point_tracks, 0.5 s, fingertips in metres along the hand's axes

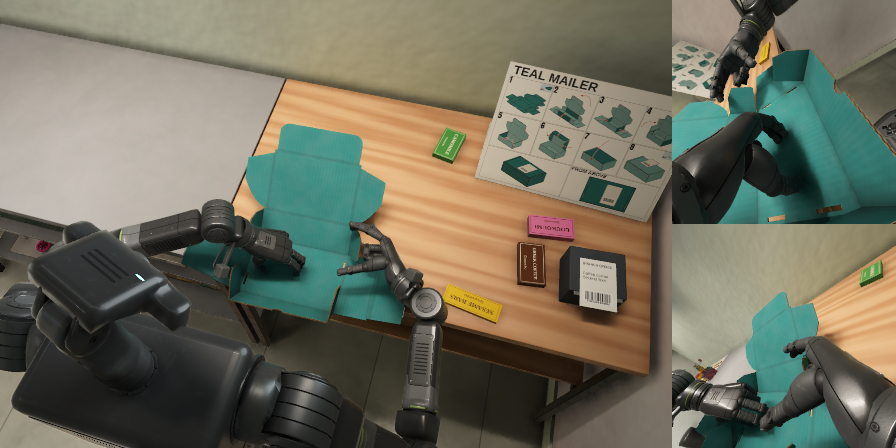R 28 55 1209, -95 -11 30, 25 -84 49, 96, tips 15 -12 123, 24 106 124, 6 107 126, -9 40 66, -21 39 60. L -134 105 1286, 4 47 88, -100 -5 7, 62, tips 15 -8 124, 24 -86 125, 6 -83 124, -10 -41 64, -22 -39 58. Base. Camera 1969, -4 -48 -88
0: (401.0, 254.4, 1.174)
1: (341.3, 270.8, 1.181)
2: (353.7, 225.7, 1.238)
3 thumb: (0.015, -0.012, 0.123)
4 index: (0.024, 0.106, 0.124)
5 middle: (0.006, 0.107, 0.126)
6 ring: (-0.009, 0.040, 0.066)
7 little: (-0.021, 0.039, 0.060)
10: (271.1, 245.3, 1.181)
11: (261.0, 266.5, 1.289)
12: (295.4, 268.4, 1.284)
13 thumb: (0.015, -0.008, 0.124)
14 index: (0.024, -0.086, 0.125)
15 middle: (0.006, -0.083, 0.124)
16 ring: (-0.010, -0.041, 0.064)
17 little: (-0.022, -0.039, 0.058)
base: (0.000, 0.000, 0.000)

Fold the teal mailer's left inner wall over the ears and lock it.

0: (393.9, 259.9, 1.176)
1: (334.3, 276.1, 1.181)
2: (346.9, 231.9, 1.241)
3 thumb: (0.015, -0.013, 0.123)
5 middle: (0.006, 0.107, 0.125)
10: (270.3, 247.9, 1.192)
11: (263.4, 269.2, 1.299)
12: (291.4, 270.7, 1.295)
13 thumb: (0.016, -0.015, 0.124)
14 index: (0.023, -0.083, 0.125)
15 middle: (0.006, -0.081, 0.125)
16 ring: (-0.010, -0.041, 0.061)
17 little: (-0.021, -0.039, 0.056)
